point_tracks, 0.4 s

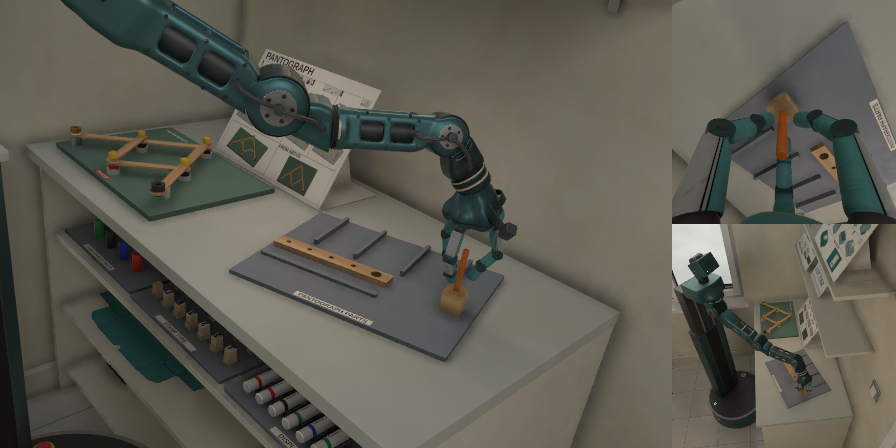R 210 78 1113, -12 89 43, -99 -16 5, 28, tips 0 -22 152, 19 11 152, -19 11 152. Base. Camera 1393, 12 -90 -43
0: (473.3, 205.1, 1.061)
1: (472.5, 271.3, 1.111)
2: (444.6, 266.8, 1.114)
3: (0.000, -0.022, 0.152)
4: (0.019, 0.011, 0.152)
5: (-0.019, 0.011, 0.152)
base: (0.000, 0.000, 0.000)

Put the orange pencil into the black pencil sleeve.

0: (472.8, 206.8, 1.062)
1: (469.9, 272.5, 1.113)
2: (446.6, 268.8, 1.115)
3: (0.000, -0.017, 0.152)
4: (0.015, 0.009, 0.152)
5: (-0.015, 0.009, 0.152)
